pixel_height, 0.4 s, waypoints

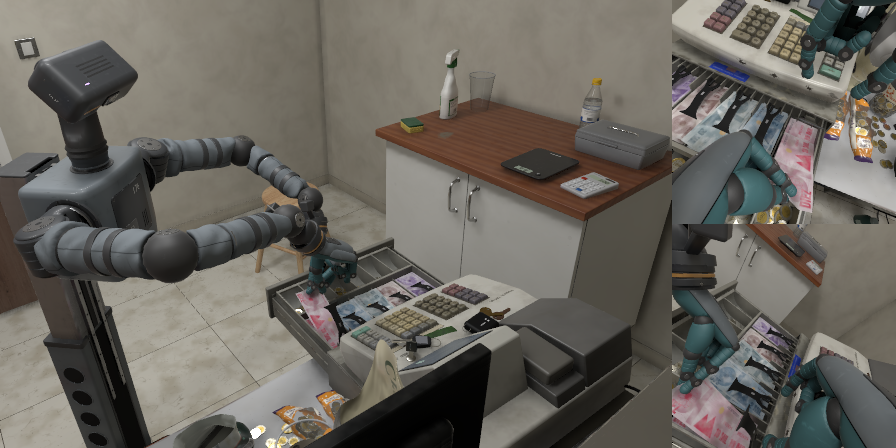R -31 694 959, 0 100 0, 84 0 55, 30, tips 15 16 124, 15 78 126, 6 43 74, -10 40 66, -21 39 60. L -92 781 1051, -48 70 -52, -87 -35 33, 0, tips 6 -44 124, 18 -44 123, 6 -46 64, -10 -43 56, -22 -42 51. Camera 922, -2 50 87, 100 4 0

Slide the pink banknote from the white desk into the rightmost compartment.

R334282228500500500501t500499500i500500500m500500500r500500500l500500499 L312297127500500501500t510484496i501510495m500501499r500500500l501501500
